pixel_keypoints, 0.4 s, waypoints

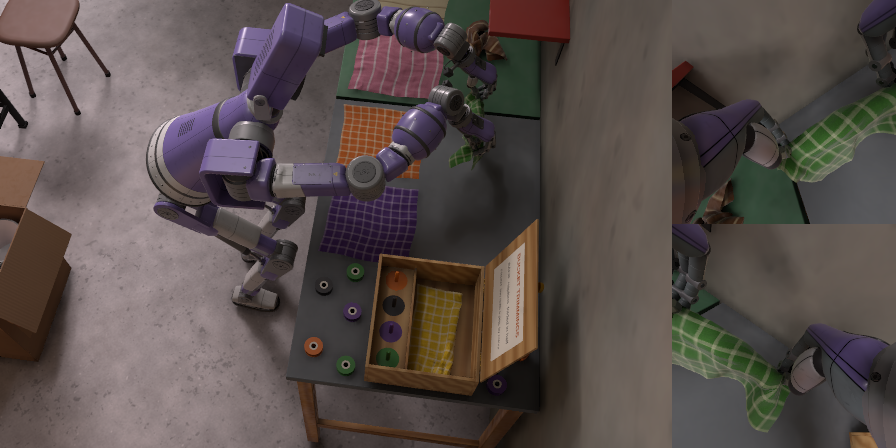R 386 -217 2008, 1 50 87, 99 11 -7, 0, tips 9 46 120, 22 48 125, 4 60 123, -12 48 121. L 409 -370 2093, 1 49 87, -99 -11 8, 0, tips 17 -47 121, 19 -58 125, 4 -54 124, -12 -51 121. Base. Camera 2583, -1 -49 -87

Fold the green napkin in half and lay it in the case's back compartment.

R635328470624370472631371472t509523488i496480489m500495498 L638251472628294473635295473t502477488i501520491m500506497r500500500 B500500500
